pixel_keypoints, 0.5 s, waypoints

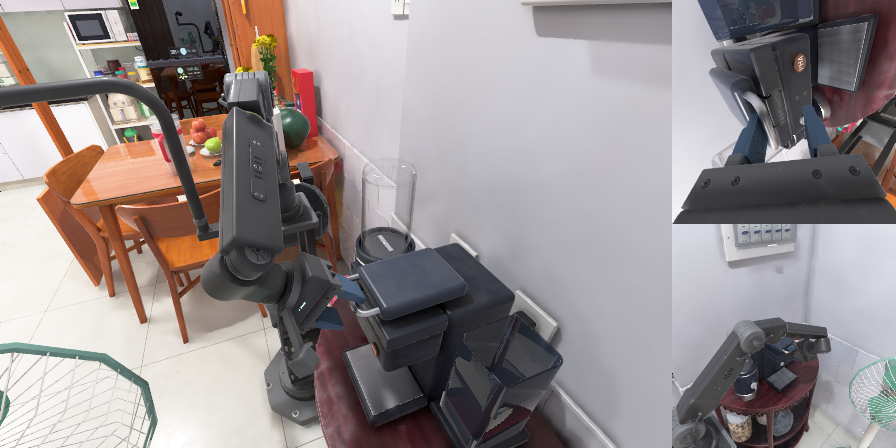R 12 124 479, 75 35 56, -57 77 27, 46. Camera 634, -4 -82 -57

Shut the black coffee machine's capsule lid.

R404556403504548401459635433
